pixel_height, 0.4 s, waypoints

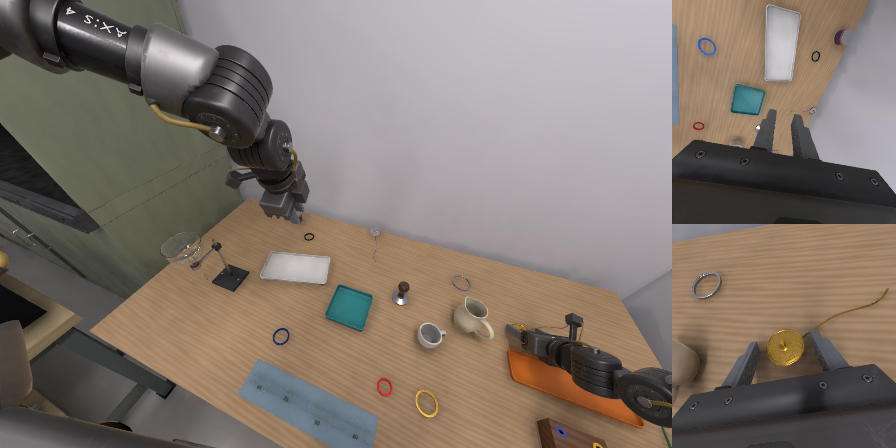R 570 690 294, 12 71 70, 99 0 -17, 70. L -91 325 406, 10 93 36, 23 -38 90, 22. Head 9 41. Camera 712, 0 66 75, 100 0 0

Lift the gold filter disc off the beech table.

R522330016500500500500 L296212387
